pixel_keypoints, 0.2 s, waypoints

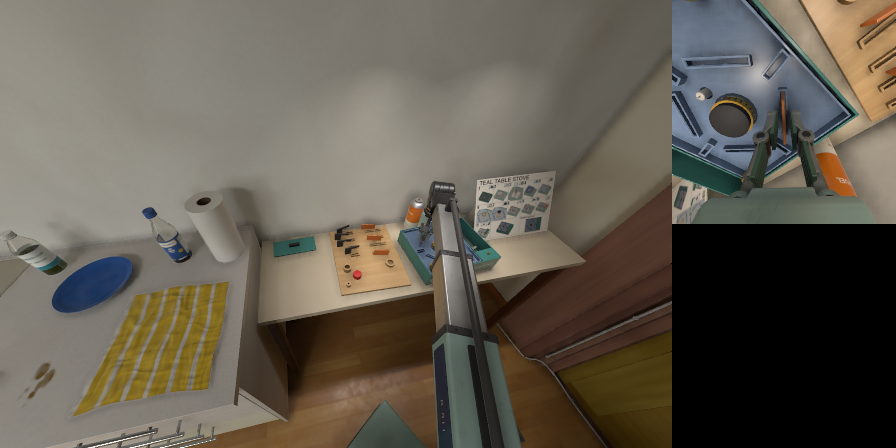R 370 51 944, 0 72 69, -87 -34 36, 15. Base. Camera 789, 0 -72 -70

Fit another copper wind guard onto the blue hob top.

R596480488591515488583510488 B500500500
